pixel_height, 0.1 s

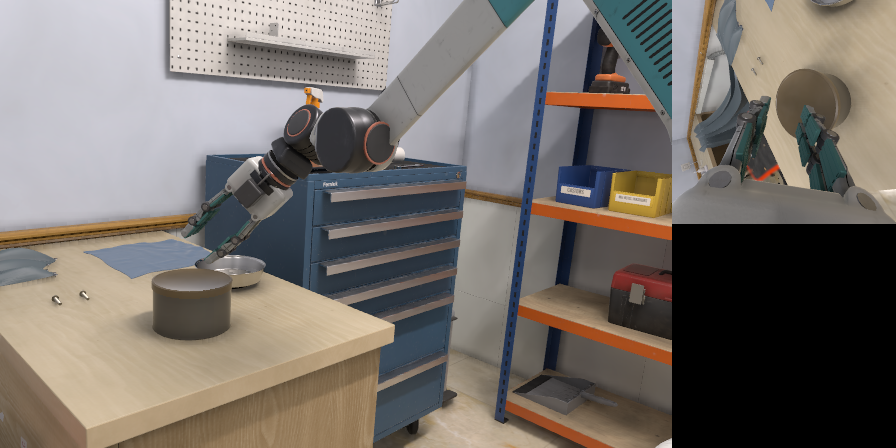R -199 232 940, -67 73 16, 71 69 -16, 45. Camera 390, 1 20 98, 100 -6 0

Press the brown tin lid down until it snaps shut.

R224219193500500500523
